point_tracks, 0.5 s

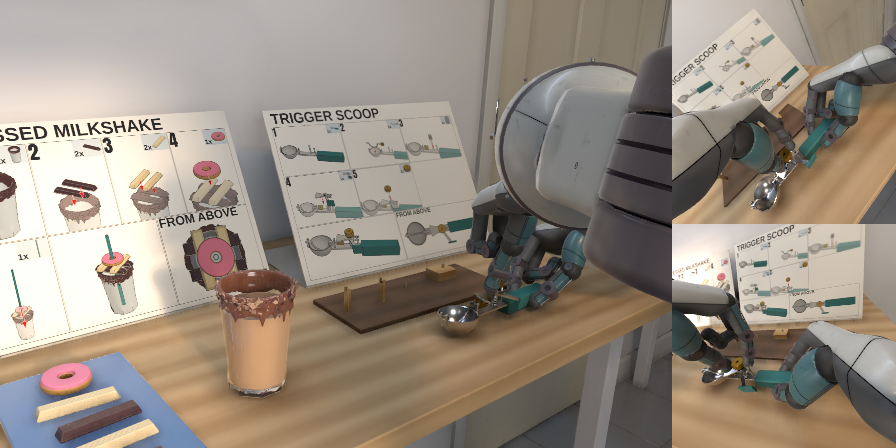R 293 106 975, -59 79 -18, -58 -25 78, 9, tips 24 37 153, 25 78 155, 9 55 78. L 230 74 911, -4 94 33, 29 33 -90, 0, tips 6 -46 154, 38 -71 155, 9 -56 87. Camera 396, 2 -96 -29
0: (566.7, 230.4, 0.997)
1: (533.6, 295.4, 0.963)
2: (518.2, 289.0, 0.986)
3: (0.024, 0.037, 0.153)
4: (0.025, 0.078, 0.155)
5: (0.009, 0.055, 0.078)
10: (506.6, 194.5, 0.871)
11: (499.1, 277.6, 0.902)
12: (491.9, 271.9, 0.920)
13: (0.006, -0.046, 0.154)
14: (0.038, -0.071, 0.155)
15: (0.009, -0.056, 0.087)

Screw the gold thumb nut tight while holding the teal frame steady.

0: (565.3, 235.3, 0.999)
1: (530.3, 299.6, 0.969)
2: (519.8, 295.3, 0.985)
3: (0.021, 0.049, 0.150)
4: (0.025, 0.065, 0.151)
5: (0.009, 0.055, 0.079)
10: (505.3, 195.4, 0.872)
11: (500.6, 280.3, 0.897)
12: (488.4, 270.8, 0.927)
13: (0.024, -0.034, 0.153)
14: (0.023, -0.082, 0.155)
15: (0.009, -0.056, 0.086)
